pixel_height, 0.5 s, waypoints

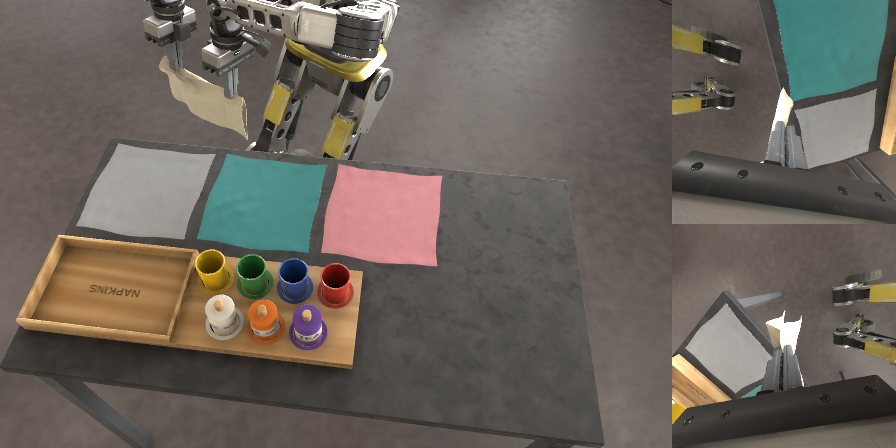R -376 836 1028, -10 98 -15, 55 18 81, 2. L -237 837 934, -10 99 -13, -55 -17 -82, 2. Base. Camera 1003, 0 82 57, 100 0 0

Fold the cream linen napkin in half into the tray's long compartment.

R175063167500500500499 L230091166500499500501 B576504561
